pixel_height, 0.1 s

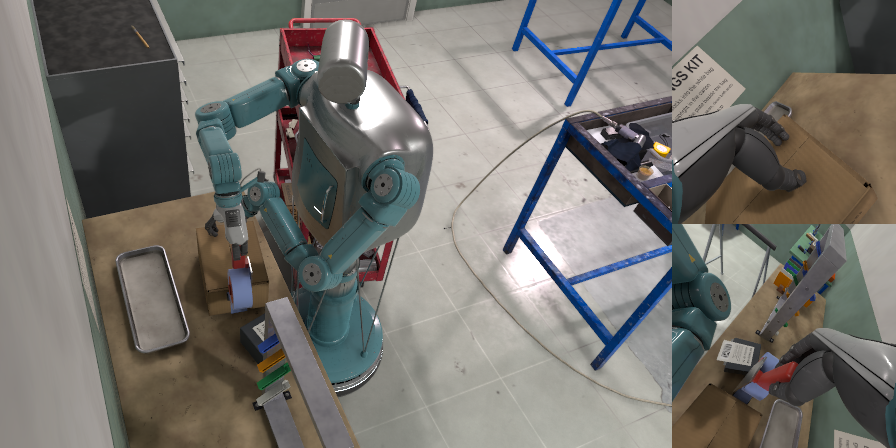R -115 1177 980, 1 97 23, 21 22 -95, 17, tips 14 31 124, 21 62 125, 5 64 125. L -178 1386 1210, -1 100 7, 100 0 7, 53, tips 15 -13 124, 21 -81 126, 4 -82 125. Base. Camera 1526, 8 73 67, 99 -11 0

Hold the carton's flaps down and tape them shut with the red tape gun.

R238238359497497497485t507538481i499472487m499486495 L227231136500500500501t498502501i500500500m500499501
